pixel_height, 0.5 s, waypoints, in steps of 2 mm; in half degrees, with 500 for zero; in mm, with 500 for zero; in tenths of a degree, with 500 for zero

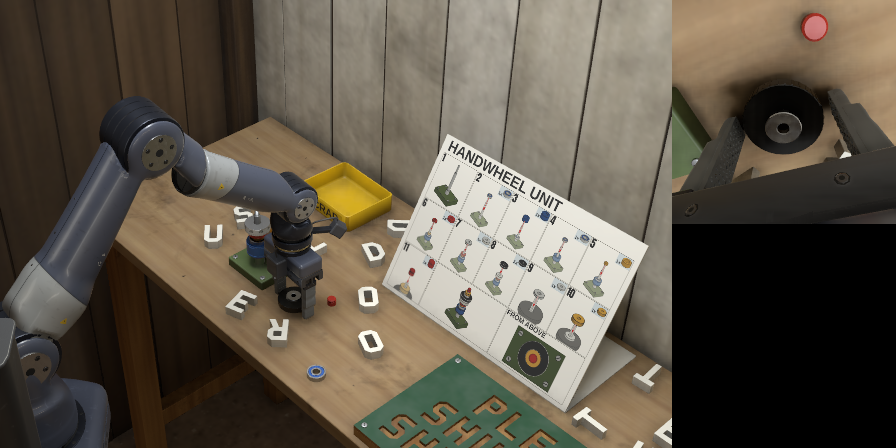R -73 1316 1474, 0 100 0, 61 0 -79, 72. Base. Camera 2153, 0 61 79, 100 0 0

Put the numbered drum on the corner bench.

R278251466500494500487 B500500500
